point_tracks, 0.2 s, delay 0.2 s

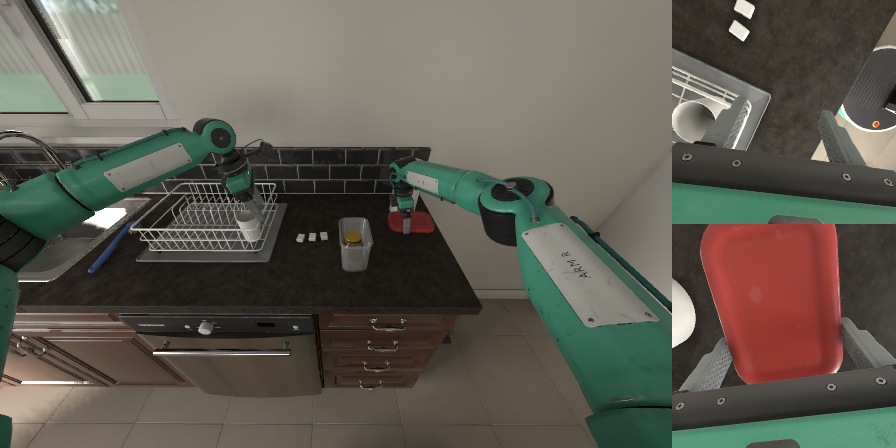R 253 -14 848, 17 77 61, -3 63 -78, 109. L -214 -44 627, 25 71 66, 27 60 -75, 76. Camera 591, 0 -79 -62
0: (402.5, 192.0, 0.774)
1: (398.6, 209.3, 0.898)
2: (405.7, 230.3, 0.797)
10: (235.5, 170.1, 0.549)
11: (258.8, 217.2, 0.591)
12: (258.4, 198.4, 0.664)

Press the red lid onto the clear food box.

0: (400.8, 173.4, 0.707)
1: (396.2, 195.9, 0.826)
2: (405.1, 214.4, 0.735)
10: (235.4, 170.2, 0.549)
11: (258.7, 217.2, 0.591)
12: (258.3, 198.5, 0.664)
